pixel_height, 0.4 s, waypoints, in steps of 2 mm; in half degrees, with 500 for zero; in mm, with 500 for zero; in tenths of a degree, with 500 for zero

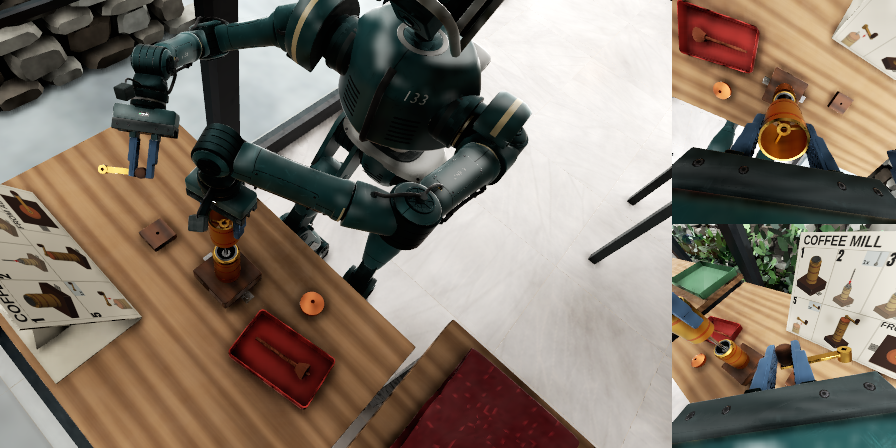R -249 752 523, -3 56 -83, -100 -1 3, 20. L -80 738 417, 0 100 -1, -88 1 48, 54. Base. Camera 1754, 15 85 50, 99 -17 0

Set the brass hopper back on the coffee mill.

R141170501500500500480 L223226500501500501490
